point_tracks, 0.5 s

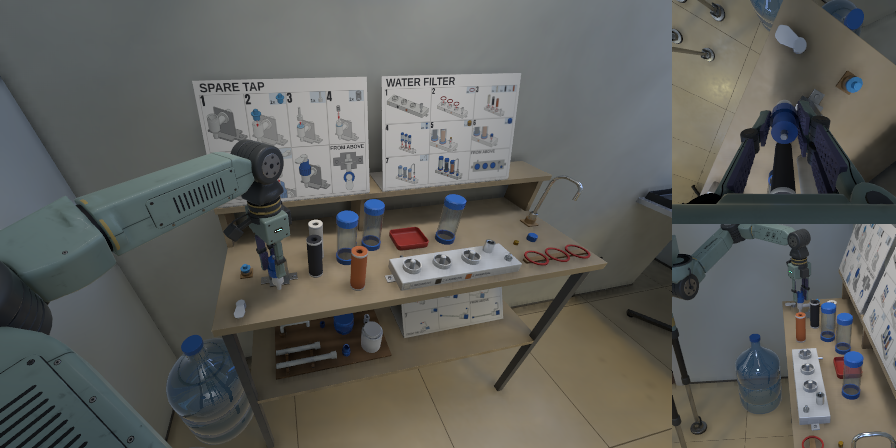R -138 93 609, 0 83 56, -65 -43 63, 33. Base. Camera 518, 0 -82 -57
0: (266.6, 220.1, 0.542)
1: (280.3, 270.2, 0.593)
2: (268.4, 258.1, 0.626)
base: (0.000, 0.000, 0.000)

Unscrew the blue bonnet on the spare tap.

0: (266.4, 219.4, 0.541)
1: (280.5, 272.2, 0.586)
2: (268.0, 255.2, 0.632)
